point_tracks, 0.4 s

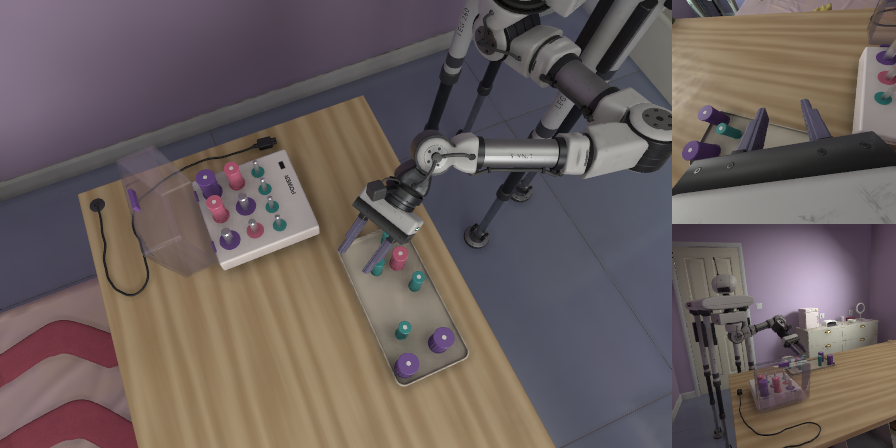R 37 58 880, -54 79 30, -74 -61 28, 46. Base. Camera 959, 0 -40 -92
0: (395.1, 201.5, 0.845)
1: (370.2, 267.5, 0.871)
2: (342.1, 244.0, 0.889)
base: (0.000, 0.000, 0.000)

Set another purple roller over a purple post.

0: (439.3, 235.1, 0.829)
1: (418.9, 303.7, 0.853)
2: (386.7, 282.1, 0.869)
